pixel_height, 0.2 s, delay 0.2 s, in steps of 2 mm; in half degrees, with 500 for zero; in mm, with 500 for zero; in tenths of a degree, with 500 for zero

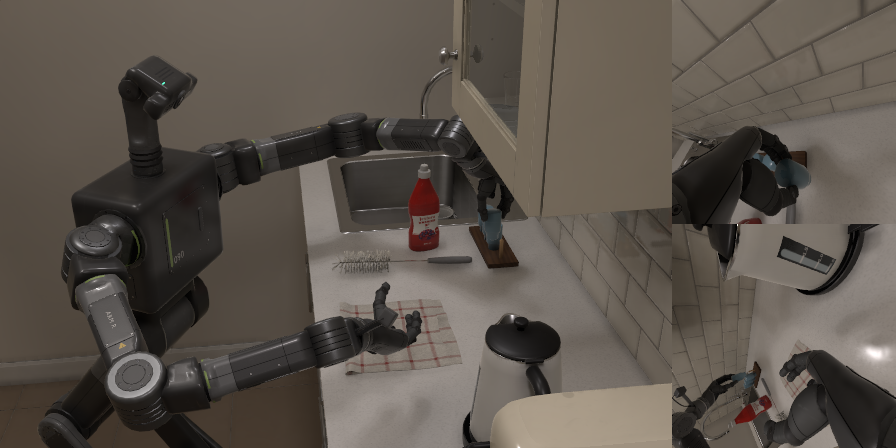R 80 785 1240, 25 -15 96, 60 80 -3, 64, tips 15 7 124, 24 86 125, 7 87 125, -10 40 66, -21 39 60. L 323 806 1641, -3 100 -9, -82 -8 -56, 30, tips 14 -22 124, 24 -68 125, 6 -66 126, -10 -43 56, -22 -41 51. Base. Camera 1875, -2 45 90, 100 4 0

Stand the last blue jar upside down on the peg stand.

R398303545500500500499t500500500i500500500m500500500r500500500l500500500 L503208528510499496485t502483496i499507498m500509497r500500500l500500500 B500500500
